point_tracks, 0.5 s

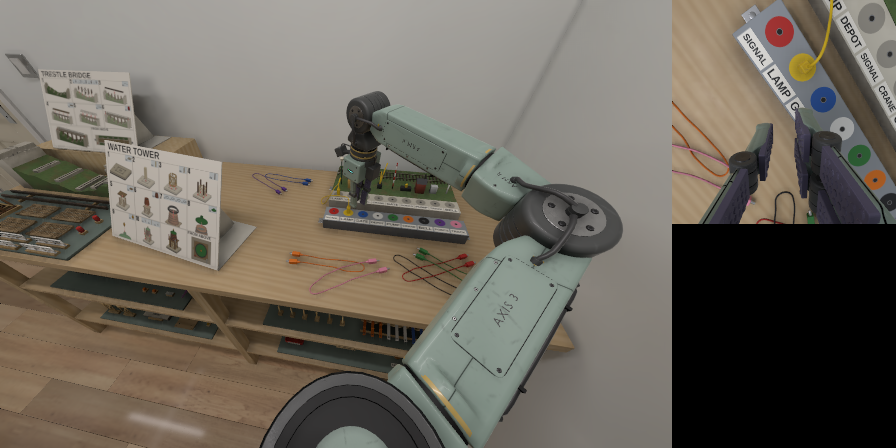R 62 -72 651, -2 65 76, 70 -53 47, 18. Base. Camera 533, 0 -73 -68
0: (360.7, 163.1, 0.560)
1: (351.8, 201.4, 0.642)
2: (360.4, 195.2, 0.660)
base: (0.000, 0.000, 0.000)

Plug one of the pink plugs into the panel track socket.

0: (364.0, 188.2, 0.519)
1: (367.5, 228.3, 0.593)
2: (368.9, 217.9, 0.617)
